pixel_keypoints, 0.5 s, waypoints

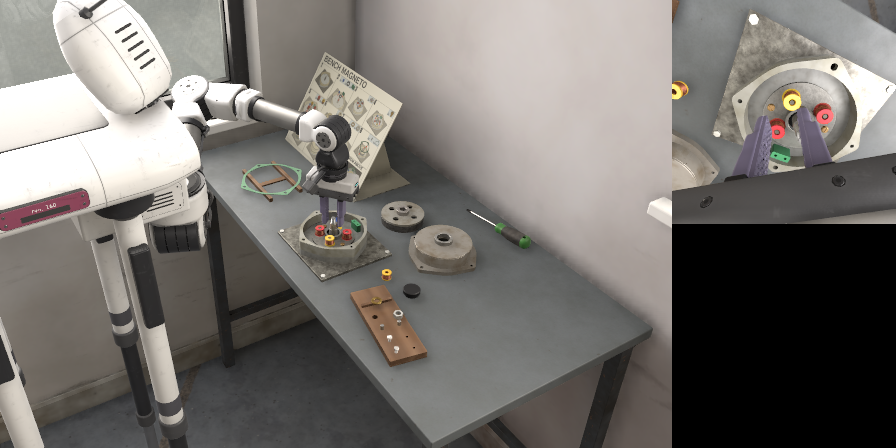R -7 -11 1696, 1 82 58, -93 -21 31, 27. Base. Camera 1065, 0 -82 -57

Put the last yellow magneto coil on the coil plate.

R540444461549515461527508463 B500500500
